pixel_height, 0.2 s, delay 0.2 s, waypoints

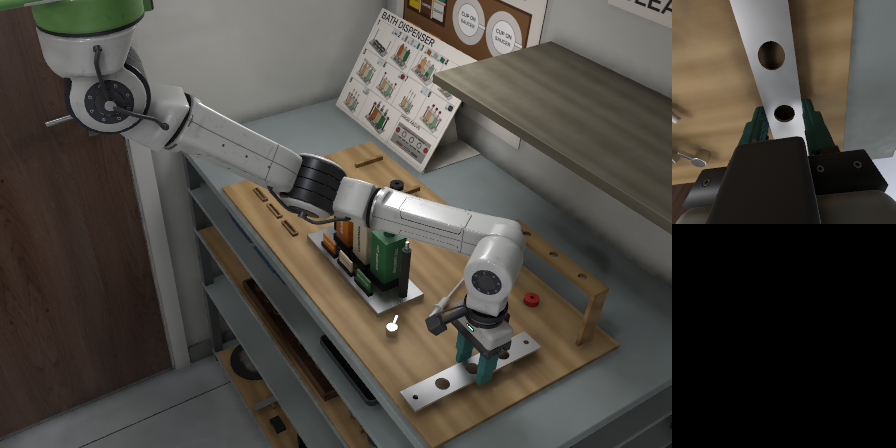R 243 913 786, 0 100 1, 50 1 -87, 44. Base. Camera 950, 0 61 79, 100 0 0

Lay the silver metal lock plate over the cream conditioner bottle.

R475347078500500500489 B500500500
